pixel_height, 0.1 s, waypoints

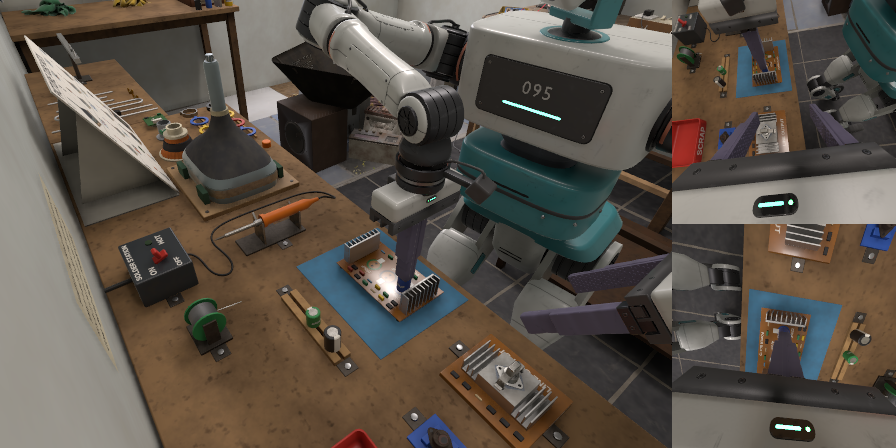R 112 460 456, 0 100 0, -80 0 -60, 0. L 272 382 327, -39 77 51, 80 0 60, 94. Base. Camera 517, 0 63 78, 100 0 0

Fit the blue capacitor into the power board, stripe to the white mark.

R404274046499500500500 L558301135500501500500 B500500500
